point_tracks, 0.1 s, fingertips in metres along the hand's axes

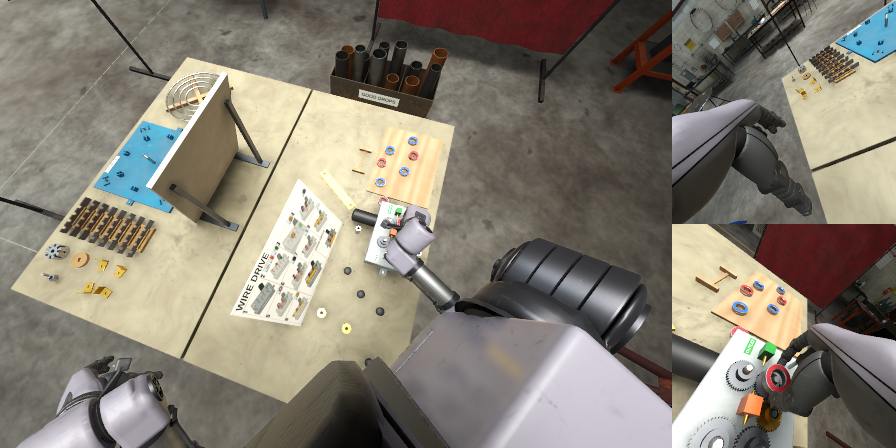R 239 -2 785, 0 31 95, 48 -83 28, 22, tips 15 21 124, 23 71 125, 5 45 63, -12 43 56, -28 40 51. L -441 314 480, 0 32 95, 99 16 -6, 96, tips 15 12 123, 26 -105 124, 5 -106 125, -16 -106 122, -40 -102 103. Base. Camera 842, 0 -32 -95
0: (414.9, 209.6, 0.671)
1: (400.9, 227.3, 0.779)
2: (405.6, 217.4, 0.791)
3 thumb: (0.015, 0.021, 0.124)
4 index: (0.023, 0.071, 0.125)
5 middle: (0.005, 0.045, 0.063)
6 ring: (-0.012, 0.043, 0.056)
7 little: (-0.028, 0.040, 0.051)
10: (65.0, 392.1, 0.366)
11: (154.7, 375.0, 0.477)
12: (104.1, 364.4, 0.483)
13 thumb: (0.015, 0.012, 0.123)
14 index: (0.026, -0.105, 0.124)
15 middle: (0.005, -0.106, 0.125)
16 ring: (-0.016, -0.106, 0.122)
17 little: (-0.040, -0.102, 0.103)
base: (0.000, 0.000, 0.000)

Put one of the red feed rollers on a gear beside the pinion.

0: (414.7, 210.5, 0.676)
1: (401.6, 226.1, 0.786)
2: (404.6, 219.8, 0.793)
3 thumb: (0.017, 0.034, 0.122)
4 index: (0.022, 0.058, 0.122)
5 middle: (0.005, 0.044, 0.063)
7 little: (-0.028, 0.041, 0.051)
10: (65.2, 391.9, 0.366)
11: (154.8, 374.9, 0.477)
12: (104.4, 364.2, 0.484)
